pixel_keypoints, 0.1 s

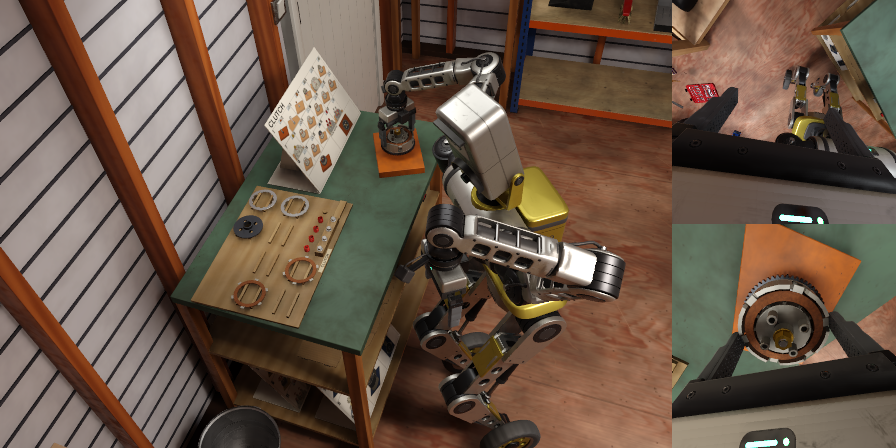R 204 -295 2149, 10 66 74, 81 -49 32, 107. L 206 141 1268, 10 66 75, -26 -71 66, 110. Base. Camera 1527, -10 -66 -75

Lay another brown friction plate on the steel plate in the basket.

R559324502546379502574356501 B500500500
